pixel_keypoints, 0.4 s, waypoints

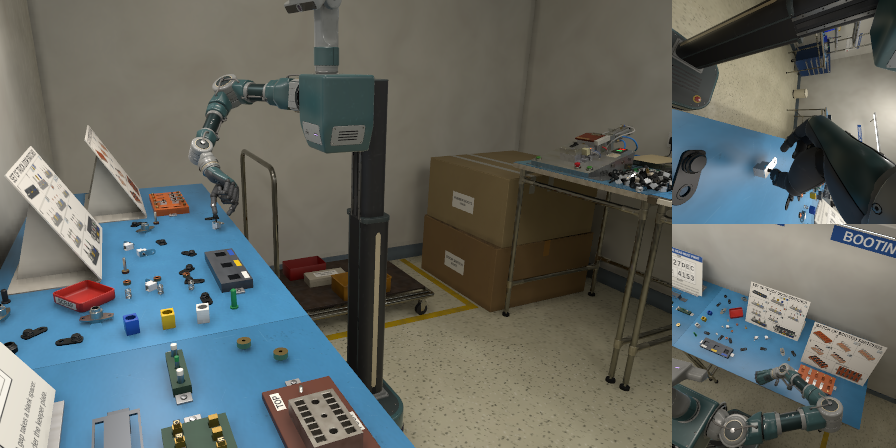R -351 -40 1562, -10 93 -34, 99 6 -14, 17, tips 15 24 124, 15 69 126, 6 43 74, -10 40 66, -22 39 59. Base. Camera 1389, 1 -95 -30

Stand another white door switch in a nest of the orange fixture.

R379420469377479487389478498t500500500i500500500m500500500r500500500l500500500 B500500500
